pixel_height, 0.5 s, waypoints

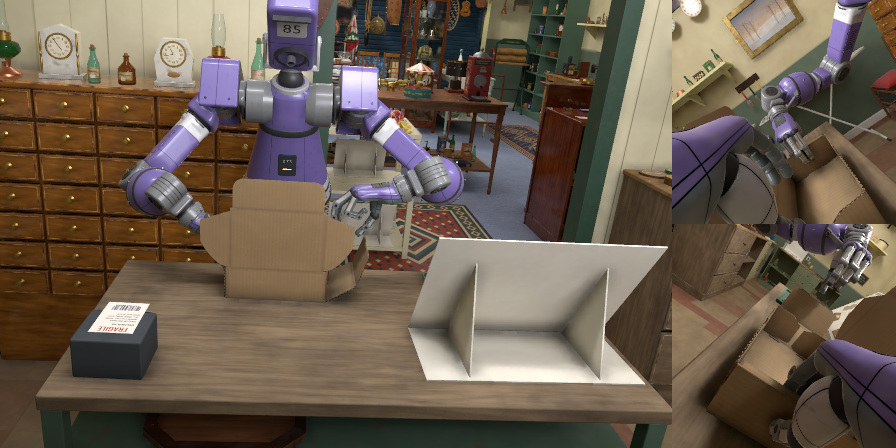R -210 583 1312, 19 98 -1, 98 -19 -1, 5, tips 16 40 123, 24 59 125, 6 60 124, -10 43 56. L 61 470 1323, -43 90 -3, 90 43 6, 42, tips 15 -18 124, 23 -75 125, 7 -76 125, -10 -40 66. Base. Camera 630, 2 33 94, 100 -7 0

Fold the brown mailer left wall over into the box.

R228268036502500501495t501513495i499494498m499494498r500500500 L382239128499498515497t500499500i500501500m500502500r500500501 B500500500
